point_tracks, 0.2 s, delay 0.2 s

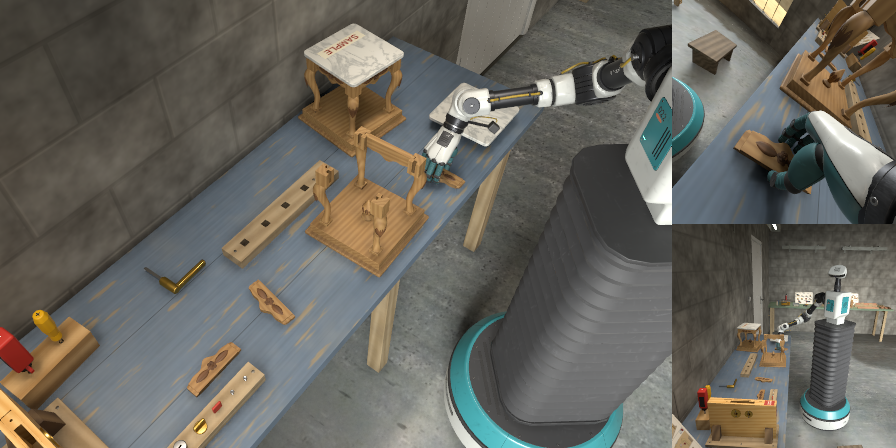R 300 -143 1701, 0 62 79, -62 61 -48, 45, tips 15 13 124, 21 73 126, 4 74 125, -13 69 122, -28 90 109. Base. Camera 1268, 0 -62 -79
0: (445.6, 143.1, 1.606)
1: (445.4, 166.8, 1.716)
2: (433.2, 179.8, 1.685)
3: (0.015, 0.013, 0.124)
4: (0.021, 0.073, 0.126)
5: (0.004, 0.074, 0.125)
6: (-0.013, 0.069, 0.122)
7: (-0.028, 0.090, 0.109)
base: (0.000, 0.000, 0.000)

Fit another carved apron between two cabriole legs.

0: (446.0, 141.1, 1.601)
1: (444.2, 166.8, 1.707)
2: (435.2, 176.3, 1.684)
3: (0.018, 0.049, 0.115)
4: (0.021, 0.053, 0.120)
5: (0.004, 0.063, 0.122)
6: (-0.012, 0.064, 0.120)
7: (-0.027, 0.087, 0.110)
